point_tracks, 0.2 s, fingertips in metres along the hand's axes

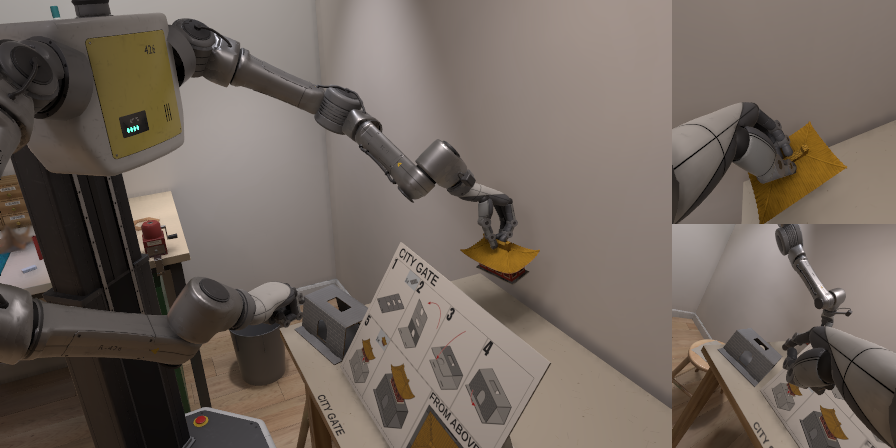R -94 195 967, 29 71 64, 54 -67 50, 0, tips 27 85 102, 31 118 132, 5 43 70, -11 40 63. L 370 37 1168, 21 97 15, -91 24 -33, 3, tips 16 -34 136, 24 -53 127, 7 -54 123, -11 -72 131. Base. Camera 722, -7 -92 -40
0: (260.1, 286.7, 0.890)
1: (281.6, 331.6, 0.962)
2: (288.0, 323.4, 0.972)
3 thumb: (0.027, 0.085, 0.102)
4 index: (0.031, 0.118, 0.132)
5 middle: (0.005, 0.043, 0.070)
6 ring: (-0.011, 0.040, 0.063)
10: (490.3, 187.2, 1.150)
11: (494.7, 240.5, 1.164)
12: (502.9, 237.9, 1.172)
13 thumb: (0.016, -0.034, 0.136)
14 index: (0.024, -0.053, 0.127)
15 middle: (0.007, -0.054, 0.123)
16 ring: (-0.011, -0.072, 0.131)
base: (0.000, 0.000, 0.000)

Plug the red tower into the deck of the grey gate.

0: (259.9, 286.2, 0.891)
1: (281.5, 331.3, 0.962)
2: (287.8, 323.0, 0.972)
3 thumb: (0.027, 0.085, 0.101)
5 middle: (0.006, 0.043, 0.070)
6 ring: (-0.011, 0.041, 0.063)
10: (468.8, 183.5, 1.160)
11: (472.3, 236.6, 1.173)
12: (479.4, 234.7, 1.180)
13 thumb: (0.021, -0.060, 0.127)
14 index: (0.022, -0.044, 0.122)
15 middle: (0.005, -0.045, 0.117)
16 ring: (-0.011, -0.071, 0.131)
